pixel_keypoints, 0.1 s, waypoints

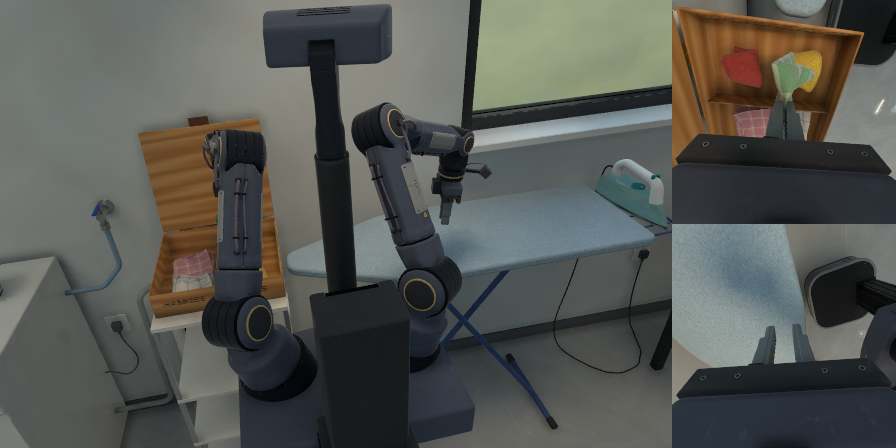R 298 -18 1316, -2 86 52, -5 51 -86, 22. L -288 -21 1380, 7 85 52, 20 50 -84, 2. Base. Camera 1745, -7 -84 -53

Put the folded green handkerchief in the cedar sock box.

R613430500605483500608494500 L392432500400489503400486497 B500608501
